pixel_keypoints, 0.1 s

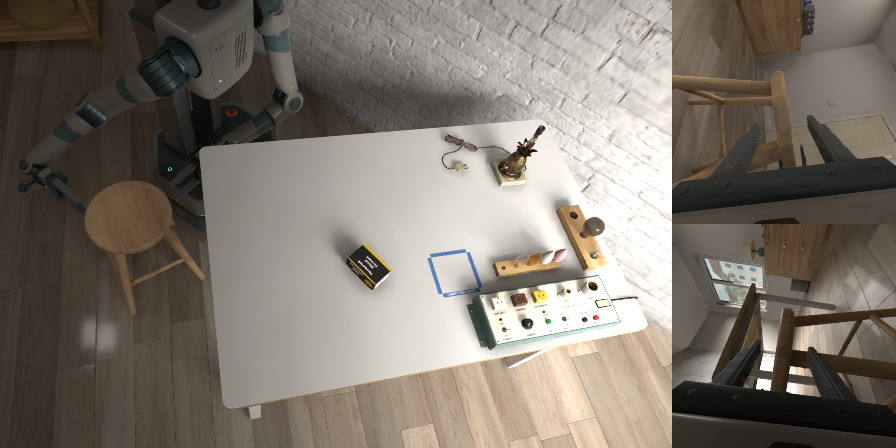R -905 -64 1718, 79 57 -20, -13 48 87, 80. L -598 -122 1794, -57 67 -46, 13 -48 -87, 80. Camera 2016, 13 -48 -87

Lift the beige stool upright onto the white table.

R223470482246482486254502487 L353425493328445493333467493
